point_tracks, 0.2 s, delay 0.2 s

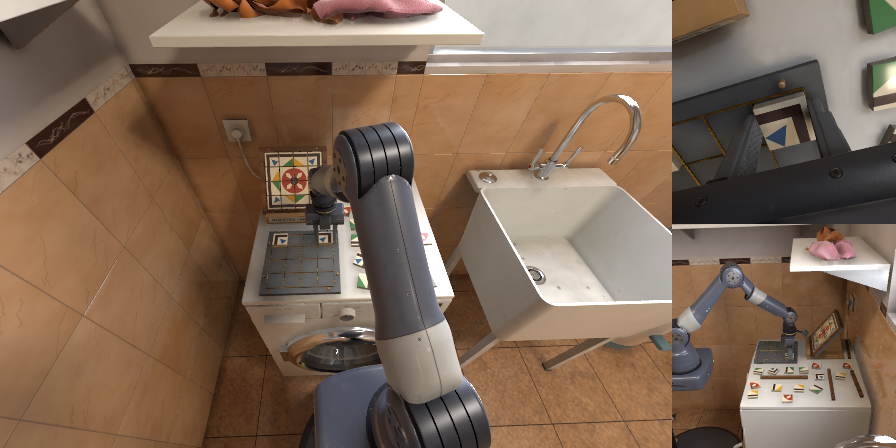R -33 35 876, 0 66 75, 100 -2 2, 44. Base. Camera 711, 0 -66 -75
0: (323.7, 207.4, 0.786)
1: (314.7, 234.1, 0.875)
2: (334.7, 233.7, 0.877)
base: (0.000, 0.000, 0.000)

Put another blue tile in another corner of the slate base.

0: (323.4, 207.9, 0.787)
1: (312.1, 234.6, 0.876)
2: (336.8, 234.0, 0.878)
